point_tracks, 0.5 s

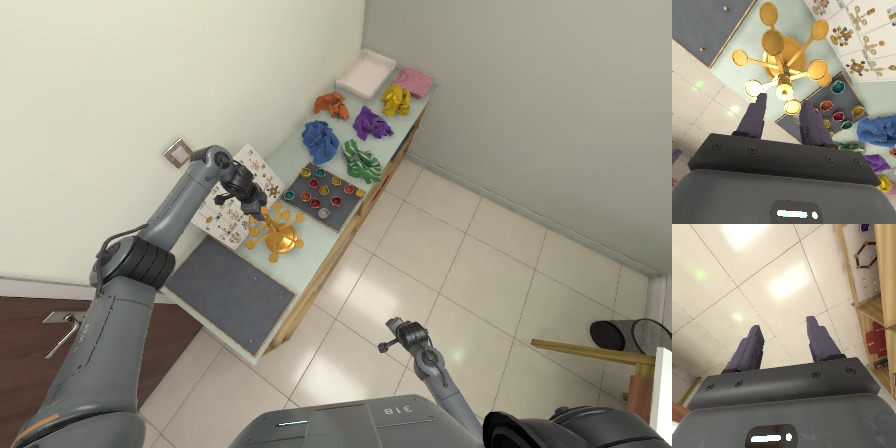R 229 411 862, 0 36 93, -61 -74 28, 61. L -273 -46 817, 0 36 93, -7 -93 36, 47. Base. Head -6 69. Camera 1078, 0 -36 -93
0: (403.4, 332.8, 0.750)
1: (401.8, 339.0, 0.851)
2: (387.4, 320.7, 0.874)
10: (248.1, 194.5, 0.706)
11: (260.5, 202.1, 0.830)
12: (259.6, 218.8, 0.805)
base: (0.000, 0.000, 0.000)
head: (-0.101, 1.200)

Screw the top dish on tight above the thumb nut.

0: (403.4, 332.6, 0.750)
1: (401.9, 338.8, 0.851)
2: (387.4, 320.6, 0.874)
10: (243.9, 195.2, 0.705)
11: (250.5, 205.4, 0.826)
12: (263.1, 216.2, 0.810)
head: (-0.098, 1.200)
